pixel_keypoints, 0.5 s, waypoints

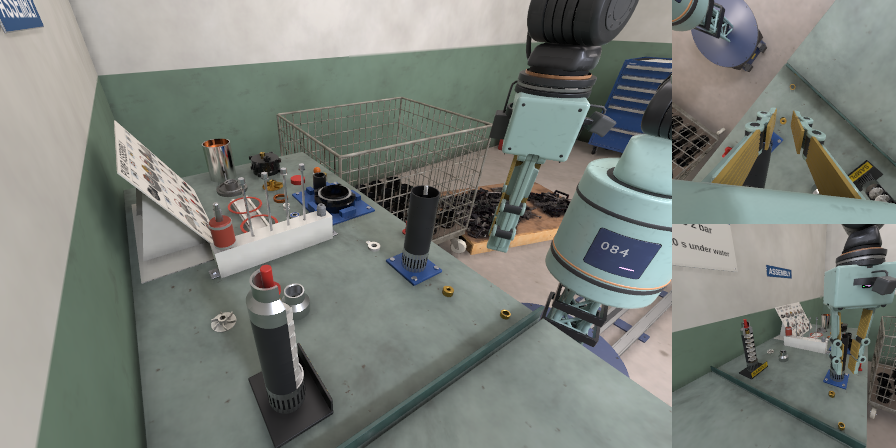R 297 15 572, 0 83 56, -44 50 -74, 30. Base. Camera 508, -1 -83 -55

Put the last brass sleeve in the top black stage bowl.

R696529565680594546669613566 B500500500
